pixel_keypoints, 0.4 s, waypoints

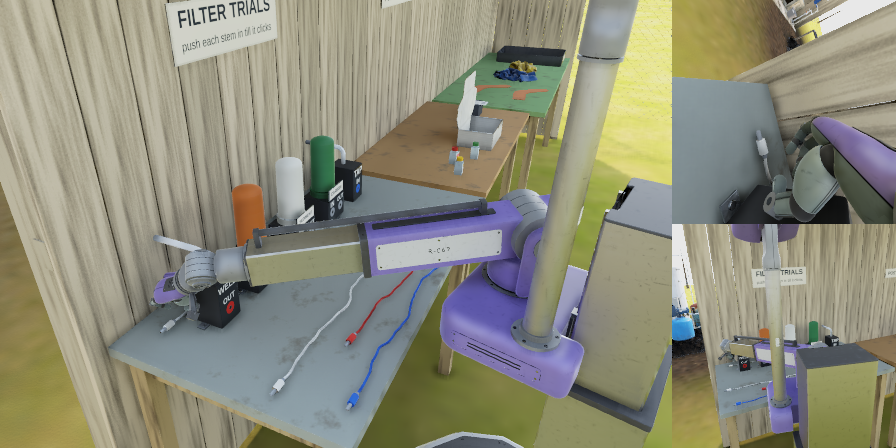R -385 207 1247, 6 52 85, -99 -4 9, 16, tips 17 23 104, 17 72 105, 7 36 87, -9 32 78, -18 32 70. Base. Camera 837, -1 -88 -48

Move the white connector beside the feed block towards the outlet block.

R320602505344632504333631505t500500500i500500500m500500500r500500500l501500500 B500500500
